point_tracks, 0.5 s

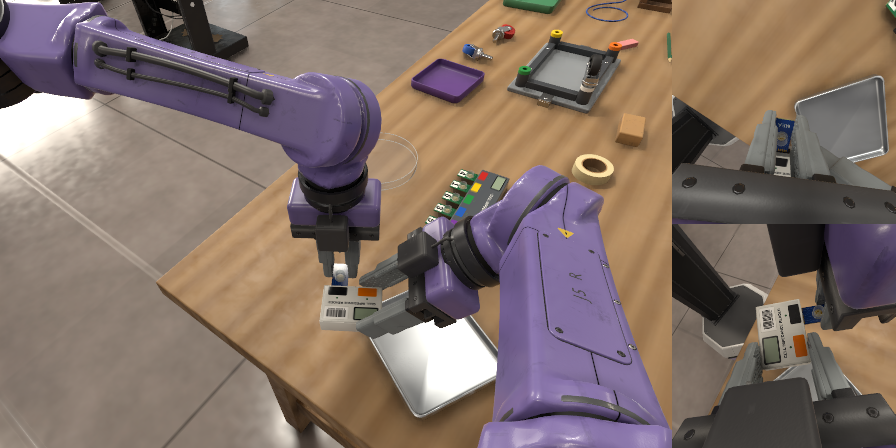R 43 92 505, -66 46 59, 9 -74 67, 49. L 6 49 548, 6 67 74, 99 3 -11, 19. Camera 554, -6 -67 -74
0: (458.9, 260.4, 0.434)
1: (371.1, 330.2, 0.482)
2: (373.2, 278.2, 0.528)
10: (333.7, 192.2, 0.459)
11: (355.5, 262.9, 0.545)
12: (324.5, 261.6, 0.550)

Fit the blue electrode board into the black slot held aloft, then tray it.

0: (459.5, 259.2, 0.434)
1: (371.5, 322.9, 0.488)
2: (374.5, 278.6, 0.527)
10: (332.8, 197.0, 0.455)
11: (347.3, 269.6, 0.539)
12: (330.9, 269.0, 0.541)
